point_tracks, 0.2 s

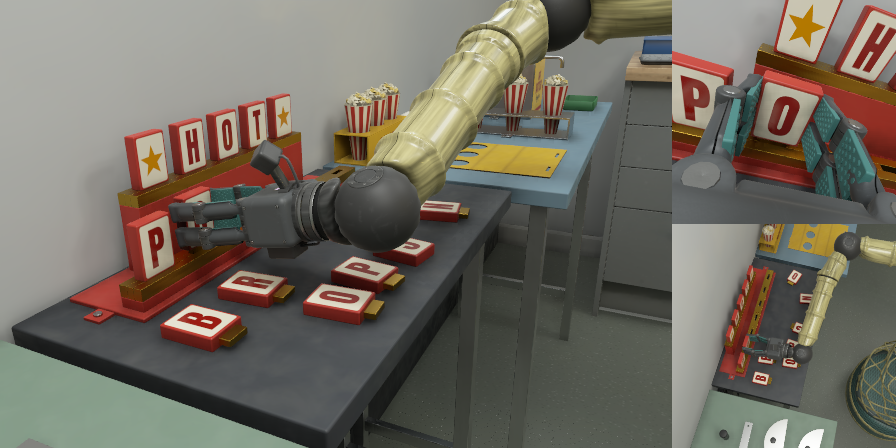R -159 -9 718, -87 2 49, 46 -33 83, 49. Camera 320, -2 -93 -35
0: (285.7, 211.9, 0.658)
1: (183.5, 224.7, 0.689)
2: (220.6, 206.5, 0.746)

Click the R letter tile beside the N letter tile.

0: (285.5, 214.6, 0.660)
1: (186.4, 226.0, 0.695)
2: (218.1, 210.3, 0.743)
